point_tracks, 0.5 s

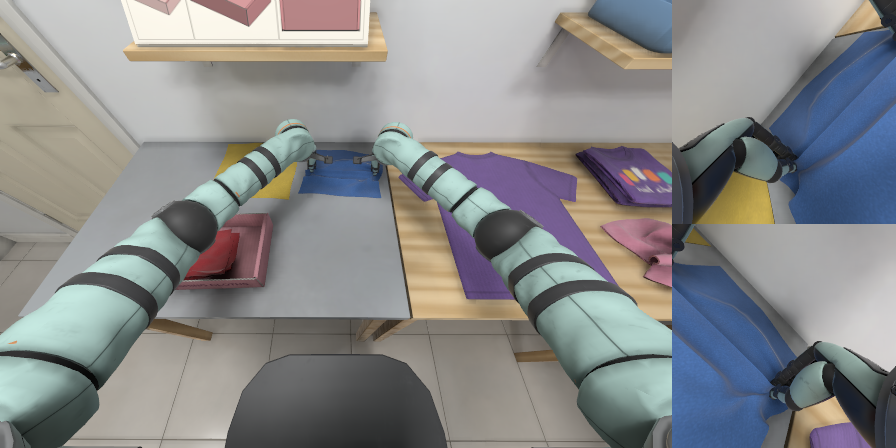R 121 -167 706, 0 54 84, 6 -84 54, 0, tips 12 32 104, 18 40 105, 4 40 104. L -76 -177 711, 0 53 85, -6 84 -53, 0, tips 12 -35 104, 18 -42 106, 3 -40 104. Base. Head 0 45. Camera 1281, 0 -54 -84
0: (380.1, 137.1, 0.604)
1: (373.5, 172.2, 0.700)
2: (373.4, 167.7, 0.711)
3: (0.012, 0.032, 0.104)
4: (0.018, 0.040, 0.105)
5: (0.004, 0.040, 0.104)
10: (307.3, 134.6, 0.610)
11: (310.8, 169.6, 0.706)
12: (311.5, 165.1, 0.717)
13: (0.012, -0.035, 0.104)
14: (0.018, -0.042, 0.106)
15: (0.003, -0.040, 0.104)
base: (0.000, 0.000, 0.000)
head: (0.001, 0.787)

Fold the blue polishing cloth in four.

0: (382.7, 132.1, 0.574)
1: (375.5, 168.3, 0.673)
2: (375.3, 163.4, 0.683)
3: (0.019, 0.072, 0.077)
4: (0.014, 0.013, 0.086)
5: (0.005, 0.026, 0.096)
10: (305.4, 129.1, 0.578)
11: (309.4, 165.4, 0.678)
12: (310.2, 160.6, 0.687)
13: (0.020, -0.074, 0.076)
14: (0.014, -0.013, 0.087)
15: (0.005, -0.026, 0.096)
